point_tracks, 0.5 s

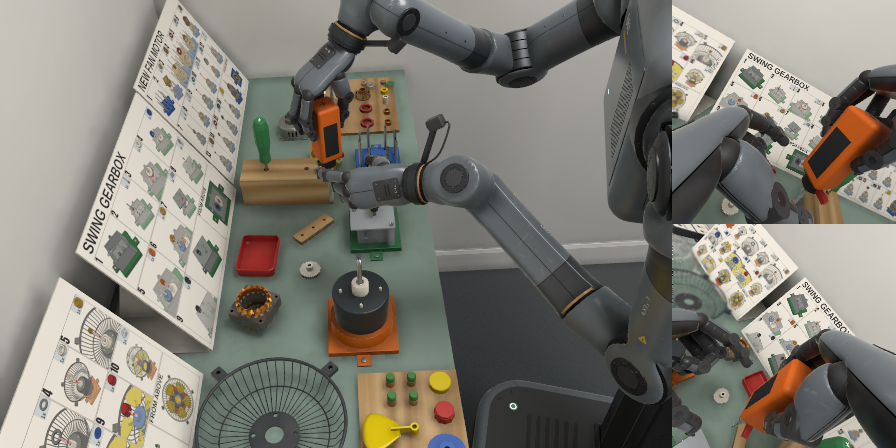R -20 -166 1099, 7 73 68, -88 36 -30, 36, tips 17 20 124, 26 72 125, 6 72 125, -13 42 57. L 18 -92 1094, -37 -26 89, 90 -34 27, 51, tips 17 -1 123, 28 -92 125, 6 -44 75, -13 -41 67. Base. Camera 933, -6 -71 -70
0: (317.5, 61.1, 1.017)
1: (338.0, 119.5, 1.107)
2: (308.7, 129.9, 1.090)
3: (0.017, 0.020, 0.124)
4: (0.026, 0.072, 0.125)
5: (0.006, 0.072, 0.125)
6: (-0.013, 0.042, 0.057)
10: (376.1, 183.4, 0.987)
11: (364.3, 161.8, 1.103)
12: (326.7, 175.2, 1.084)
13: (0.017, -0.001, 0.123)
14: (0.028, -0.092, 0.125)
15: (0.006, -0.044, 0.075)
16: (-0.013, -0.041, 0.067)
base: (0.000, 0.000, 0.000)

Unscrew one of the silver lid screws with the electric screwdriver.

0: (318.9, 62.0, 1.012)
1: (335.6, 122.1, 1.100)
2: (313.7, 129.5, 1.089)
3: (0.020, 0.053, 0.113)
4: (0.024, 0.054, 0.120)
5: (0.006, 0.056, 0.119)
6: (-0.013, 0.041, 0.057)
10: (376.3, 183.3, 0.987)
11: (364.3, 161.7, 1.103)
12: (326.9, 175.1, 1.084)
13: (0.017, 0.000, 0.123)
